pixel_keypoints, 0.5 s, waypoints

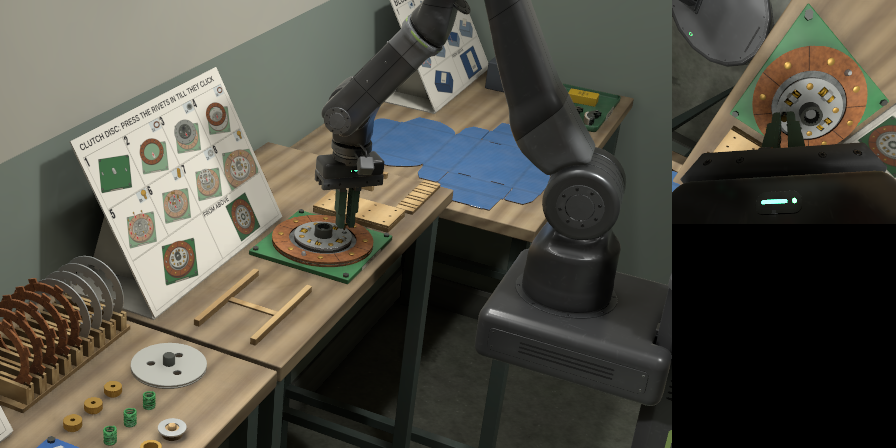R 17 -7 1986, -7 89 45, -94 9 -33, 8. Base. Camera 939, 7 -89 -45

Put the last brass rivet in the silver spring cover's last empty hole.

R514411503520500504497505501 B500500500
